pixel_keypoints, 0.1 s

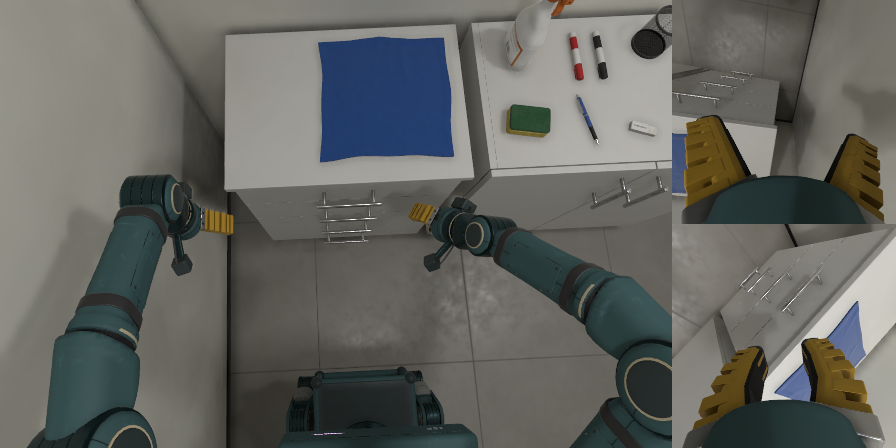R 192 -8 938, -37 -15 92, -79 -47 -39, 37. L -260 8 825, 1 22 98, -100 5 0, 87. Camera 1167, -1 -22 -98

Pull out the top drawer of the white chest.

R611513537584502529570482528 L336482500330507500389503500
